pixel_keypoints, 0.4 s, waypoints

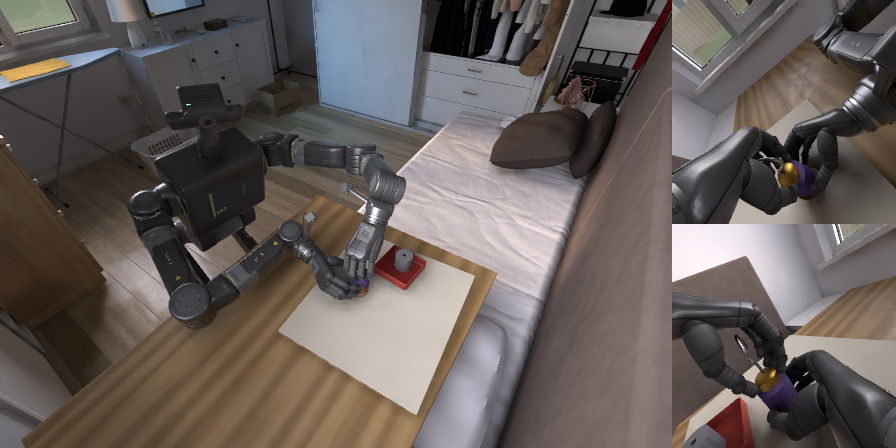R 58 147 903, 93 30 21, -3 63 -78, 40, tips 16 19 124, 21 75 125, 4 75 125, -12 73 121, -27 69 109. L 56 113 870, 4 74 67, 55 -58 60, 29, tips 15 -22 125, 22 -66 125, 3 -66 125, -12 -61 122, -28 -63 109. Base. Camera 779, -4 -73 -68

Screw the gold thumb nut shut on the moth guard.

R479564504520573498521593512t499533489i499480495m500488497r500497499l500500500 L521514500528552507514578493t500510499i500487500m500487501r500481500l500484500
